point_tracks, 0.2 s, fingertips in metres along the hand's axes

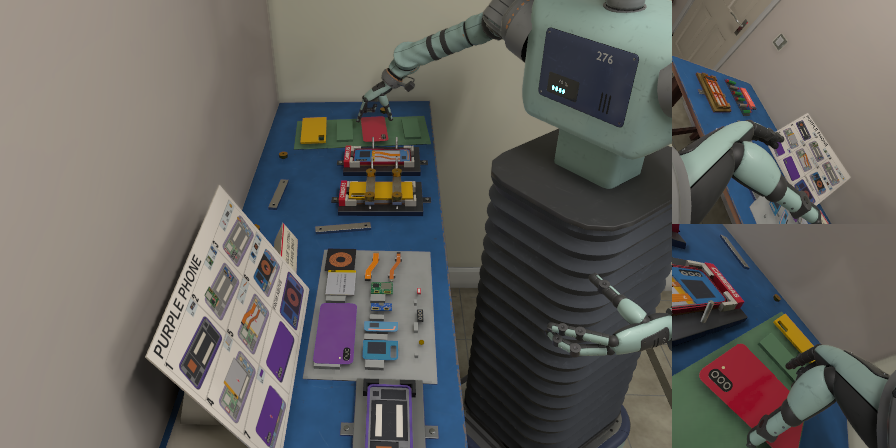R 114 -315 1816, 5 81 59, -100 5 2, 59, tips 13 -9 104, 13 88 104, 6 36 62. L 319 107 809, -69 -45 57, 69 -64 33, 81, tips 13 10 103, 18 -89 104, 3 -89 105. Base. Camera 1688, -5 -81 -59
0: (372.8, 79.5, 1.746)
1: (386.4, 116.8, 1.816)
2: (360.1, 118.2, 1.817)
3 thumb: (0.013, -0.009, 0.104)
4 index: (0.013, 0.088, 0.104)
5 middle: (0.006, 0.036, 0.062)
10: (664.9, 355.1, 0.740)
11: (595.5, 278.2, 0.825)
12: (553.1, 330.2, 0.792)
13 thumb: (0.013, 0.010, 0.103)
14 index: (0.018, -0.089, 0.104)
15 middle: (0.003, -0.089, 0.105)
base: (0.000, 0.000, 0.000)

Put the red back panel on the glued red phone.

0: (372.7, 83.0, 1.751)
1: (386.3, 120.1, 1.821)
2: (360.0, 121.5, 1.822)
4 index: (0.013, 0.088, 0.105)
5 middle: (0.006, 0.036, 0.061)
10: (664.9, 355.0, 0.740)
11: (595.6, 278.1, 0.825)
12: (553.2, 330.1, 0.792)
